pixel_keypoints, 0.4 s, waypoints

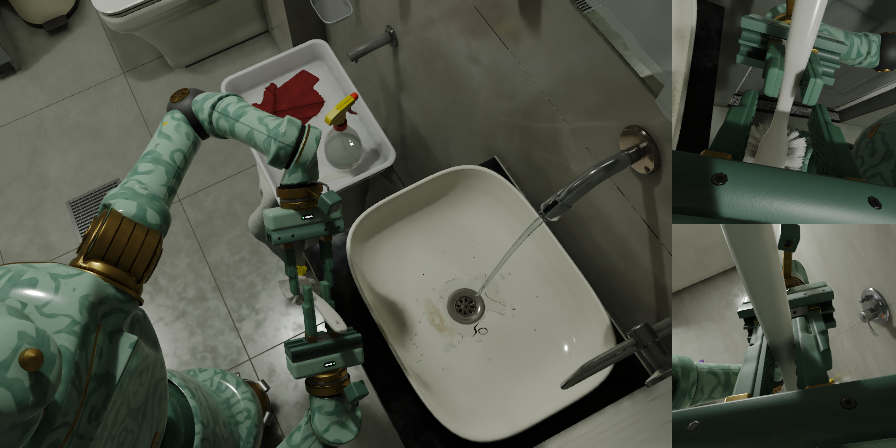R -29 101 974, -11 -98 -18, 94 -16 29, 16. L -37 90 996, 12 97 20, -94 17 -30, 43. Camera 1206, -8 -41 -91

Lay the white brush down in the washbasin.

R489710500473601503486597498 L466499506457619507496606507
